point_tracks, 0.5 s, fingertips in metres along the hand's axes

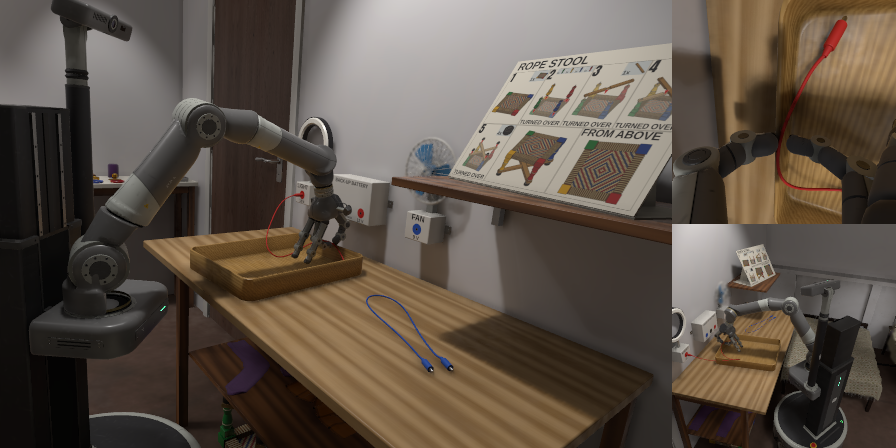R -13 68 1452, 13 91 40, -73 36 -59, 9, tips 0 -19 158, 30 125 157, 0 13 160, -30 125 157. Base. Camera 439, 8 -97 -22
0: (325.8, 209.7, 1.405)
1: (334.1, 242.4, 1.461)
2: (327.6, 245.8, 1.444)
3 thumb: (0.000, -0.019, 0.158)
4 index: (0.030, 0.125, 0.157)
5 middle: (0.000, 0.013, 0.160)
6 ring: (-0.030, 0.125, 0.157)
base: (0.000, 0.000, 0.000)

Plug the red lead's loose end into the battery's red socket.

0: (325.7, 209.9, 1.405)
1: (333.1, 243.1, 1.458)
2: (328.4, 245.5, 1.446)
3 thumb: (0.000, -0.014, 0.156)
4 index: (0.030, 0.122, 0.160)
5 middle: (0.000, 0.004, 0.157)
6 ring: (-0.030, 0.120, 0.161)
